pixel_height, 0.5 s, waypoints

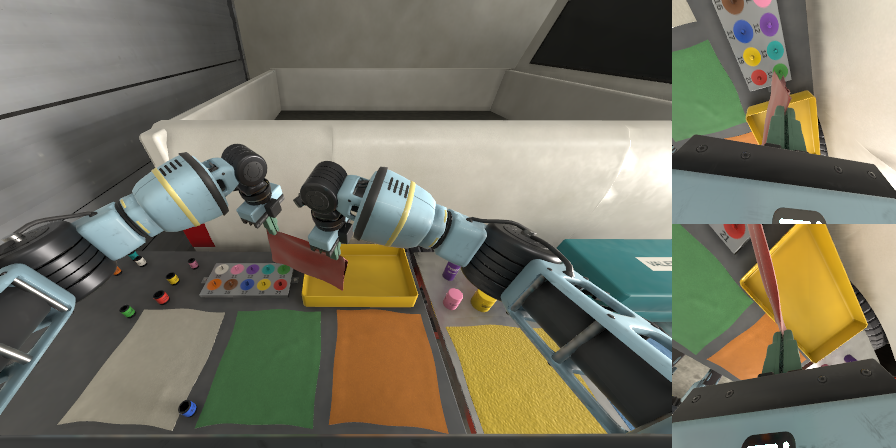R -3 411 378, 8 99 15, 43 -17 88, 2. L -174 409 466, 7 98 16, 44 -18 88, 2. Base. Head 0 40. Camera 635, 0 64 77, 100 0 0

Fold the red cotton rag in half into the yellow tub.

R334252225500500500499 L272228227500500500498 B508484500 E500500
